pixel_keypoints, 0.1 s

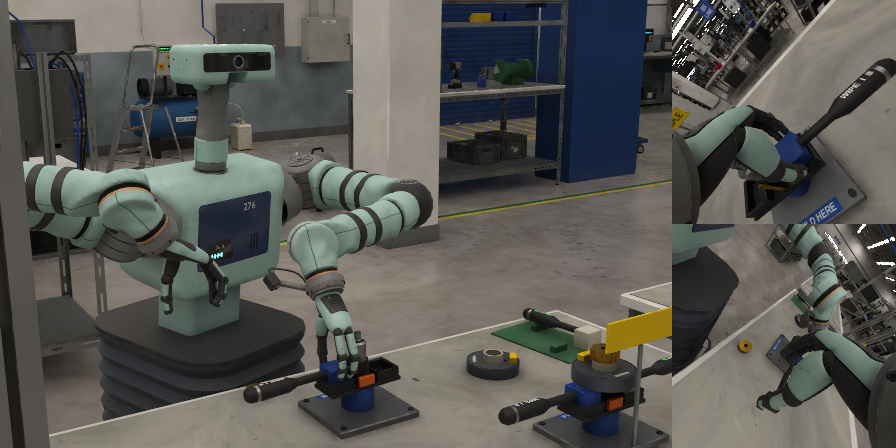R -222 121 1351, 1 97 24, 85 -14 50, 61, tips 12 2 105, 18 76 106, 3 76 105. L -4 227 1401, -3 98 20, -52 -19 83, 49, tips 13 -9 104, 18 -71 105, 3 -71 106. Base. Camera 638, -1 -97 -23

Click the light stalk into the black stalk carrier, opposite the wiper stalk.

R352502500330622499381608501t500500500i500500500m500500500 L501579497486677502513701493t500508500i500493500m500493500 B500500500
